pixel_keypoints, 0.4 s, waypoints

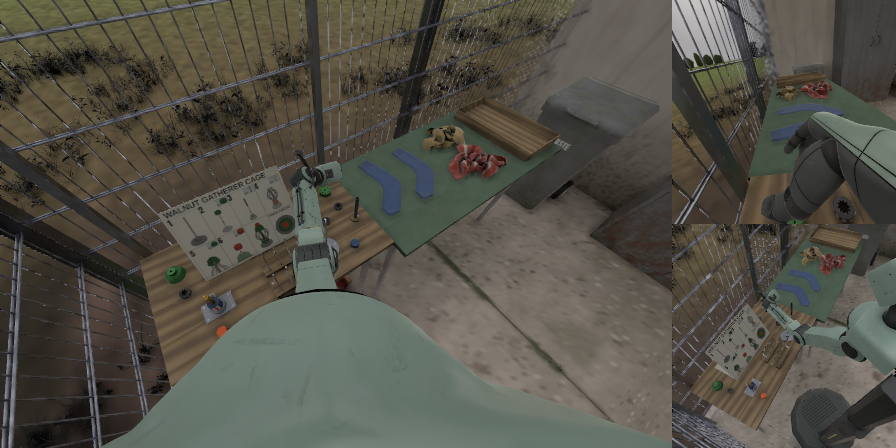R -43 -231 1065, -20 -15 97, 96 -24 16, 51, tips 20 8 149, 20 104 150, 8 53 90, -13 48 80. Base. Camera 897, 0 -56 -83

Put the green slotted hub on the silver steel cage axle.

R494435558t500500500i500500500m500500500r500500500 B500500500
